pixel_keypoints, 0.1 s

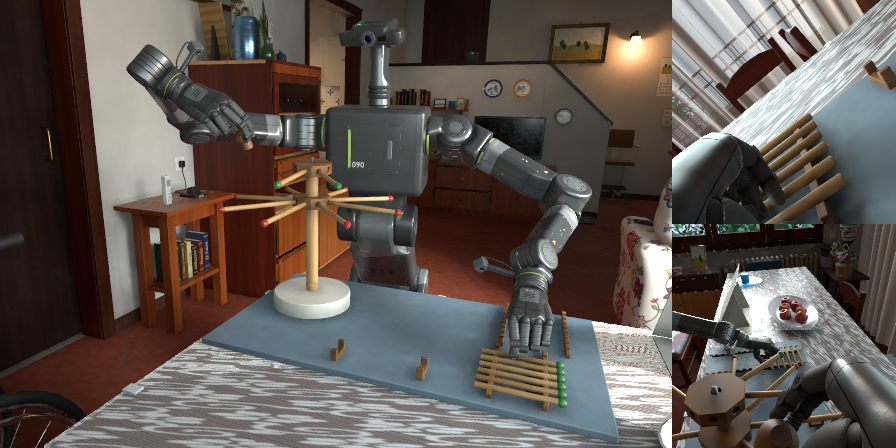R -201 -190 1015, 51 65 56, 67 11 -74, 30, tips 16 25 125, 24 70 125, 6 69 126, -10 43 56, -22 42 51. L 327 250 878, -14 99 -8, 36 12 93, 5, tips 18 -32 106, 18 -62 107, 6 -43 74, -10 -41 66, -21 -39 60. Base. Camera 476, 1 -97 -24

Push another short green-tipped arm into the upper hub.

R367297500401365495409365505t501512497i499495498m500494498r500499500l500500500 L682608502675704499675707505t500498499i500502499m500500499r500500499l500500500 B500500500
